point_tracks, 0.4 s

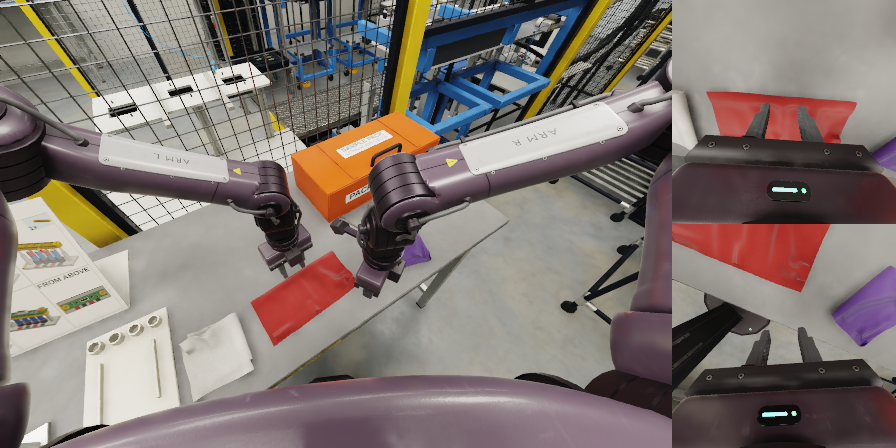R 78 127 534, 0 60 80, 47 -71 53, 39. L -110 112 638, 2 64 77, 80 -47 36, 40. Base. Head -6 53. Camera 627, 0 -60 -80
0: (379.8, 254.3, 0.438)
1: (366.1, 294.2, 0.518)
2: (376.9, 271.2, 0.550)
10: (283.2, 239.3, 0.545)
11: (301.8, 260.6, 0.649)
12: (281.6, 273.2, 0.627)
base: (0.000, 0.000, 0.000)
head: (-0.099, 0.919)

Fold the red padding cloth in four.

0: (350.8, 267.6, 0.456)
1: (339.2, 302.0, 0.540)
2: (355.1, 281.8, 0.567)
10: (283.4, 240.8, 0.549)
11: (302.1, 261.9, 0.652)
12: (282.0, 274.6, 0.631)
